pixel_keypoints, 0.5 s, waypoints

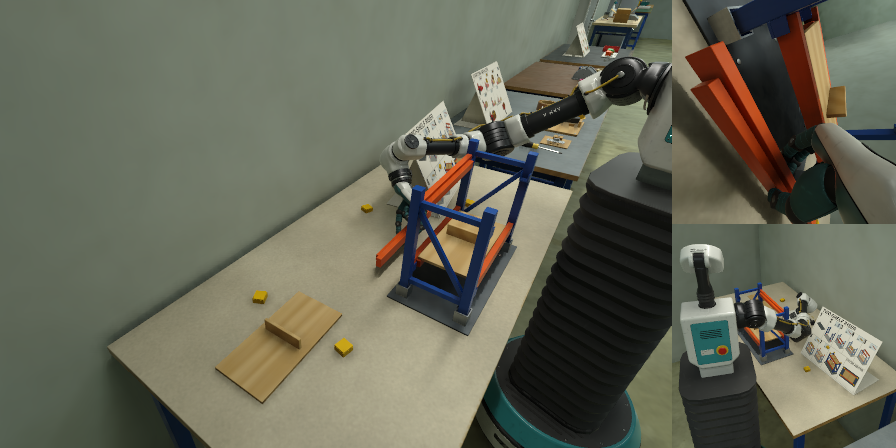R 199 23 1084, -34 94 8, 81 33 -48, 20, tips 15 29 124, 24 64 125, 6 65 125, -10 40 58, -21 40 53. Base. Camera 679, 0 -83 -56

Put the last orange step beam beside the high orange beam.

R583444490564501488572505494t502522492i498489497m499490496r499503497l500502498 B500500500
